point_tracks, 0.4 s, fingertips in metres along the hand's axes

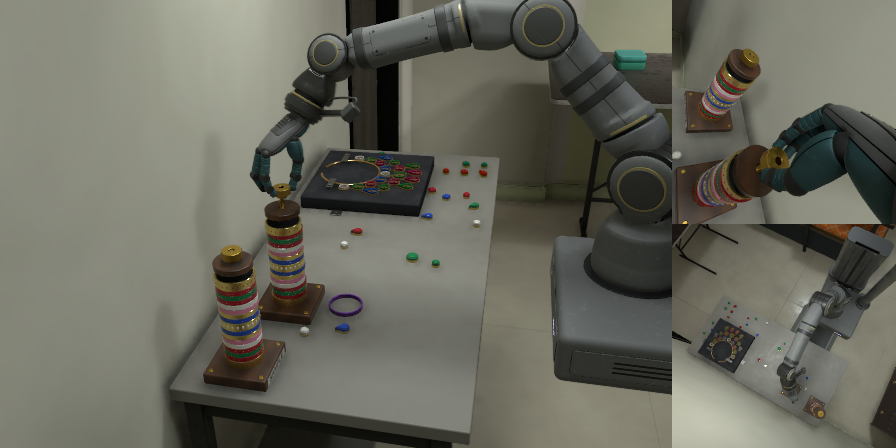R -87 -59 1114, 4 88 47, -89 25 -38, 21, tips 13 22 104, 18 56 105, 3 56 105. Base. Camera 709, -4 -88 -48
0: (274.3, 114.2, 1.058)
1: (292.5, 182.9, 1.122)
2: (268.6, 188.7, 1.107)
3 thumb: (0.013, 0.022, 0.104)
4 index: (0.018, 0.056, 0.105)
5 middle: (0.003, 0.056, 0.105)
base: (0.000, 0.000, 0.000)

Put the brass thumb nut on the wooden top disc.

0: (274.6, 121.3, 1.063)
1: (288.5, 190.3, 1.125)
2: (273.3, 194.1, 1.115)
3 thumb: (0.014, 0.040, 0.098)
4 index: (0.017, 0.044, 0.102)
5 middle: (0.004, 0.050, 0.103)
base: (0.000, 0.000, 0.001)
